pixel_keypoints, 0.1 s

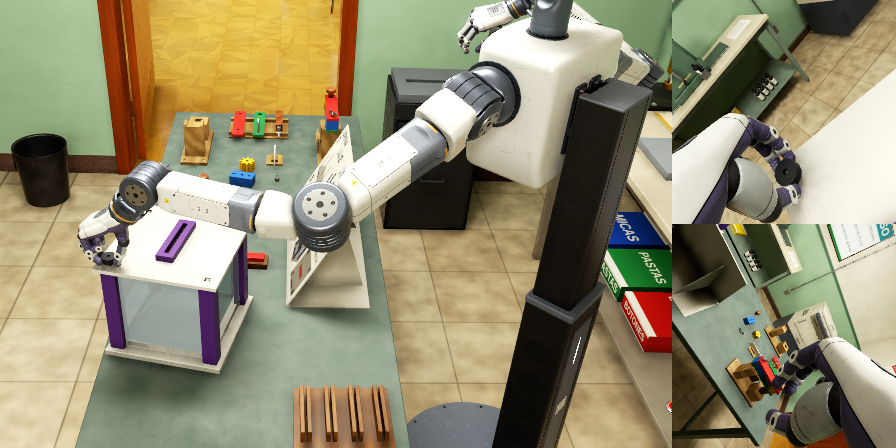R 363 -469 2054, -29 55 78, -94 -1 -34, 22, tips 15 28 124, 24 65 125, 6 66 125, -10 41 66, -21 39 59. L -441 67 1501, -5 84 55, 96 20 -21, 19, tips 15 -31 124, 24 -67 125, 5 -63 123, -10 -43 56, -22 -42 51. Base. Camera 1134, 5 -84 -54

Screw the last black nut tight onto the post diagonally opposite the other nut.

R655185501642237501627235500t500499500i500500500m500501500r500500500l500500500 L268472502280552502270547502t505473489i497518494m501510495r500500500l501501500
